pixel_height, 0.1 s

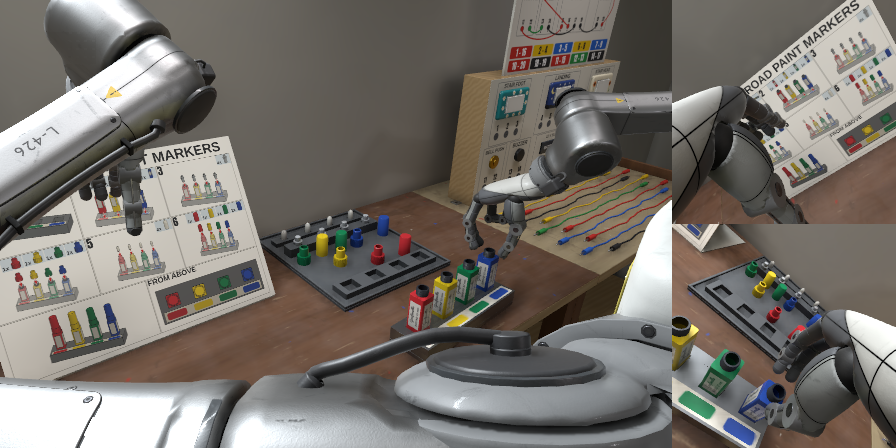R 281 413 773, -1 100 0, -71 -1 70, 33, tips 15 27 134, 26 76 135, 7 75 135, -11 44 66. L -249 255 558, 0 100 0, 61 0 -79, 104, tips 9 10 133, 25 -112 135, 7 -113 135, -11 -113 131. Base. Camera 530, 1 44 90, 100 -3 0

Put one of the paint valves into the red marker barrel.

R481222156500503500492t501504500i500497500m500497500r500499505 L122204274500500500500 B500500500
